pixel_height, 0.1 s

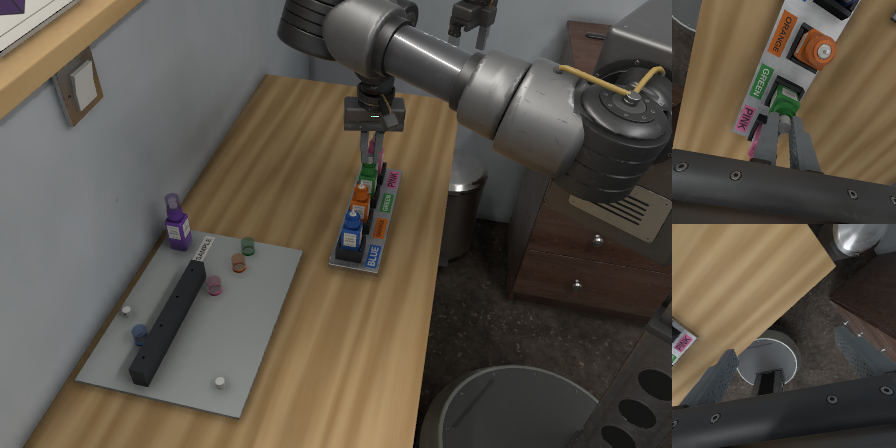R 310 610 1229, 0 100 0, 68 0 73, 110. L 86 689 938, -1 100 1, -100 -1 -1, 13. Base. Camera 815, 2 68 73, 100 -3 0

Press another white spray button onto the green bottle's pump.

R464052204500500500500 L369156124499500499493 B500500500
